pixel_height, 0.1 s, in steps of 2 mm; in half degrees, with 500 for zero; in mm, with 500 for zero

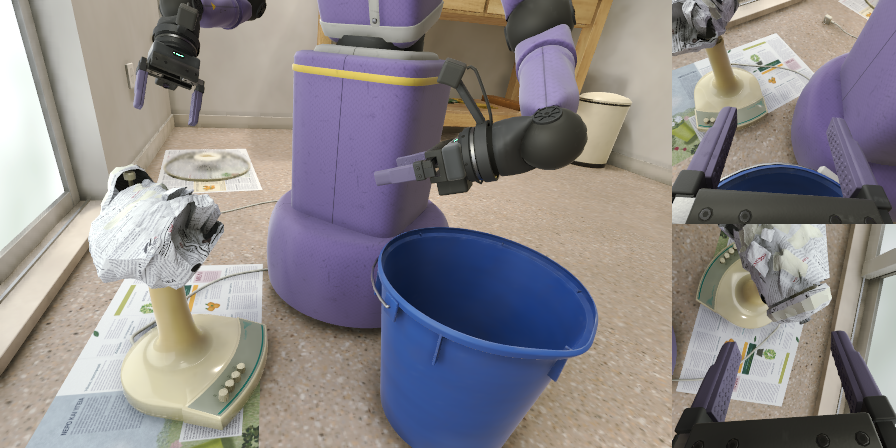R -251 113 581, 2 79 -61, -79 -36 -49, 68. L 91 146 465, -80 40 45, 49 0 87, 68. Camera 534, 3 45 89, 100 -7 0

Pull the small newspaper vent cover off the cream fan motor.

R161117206509488507500 L395169194
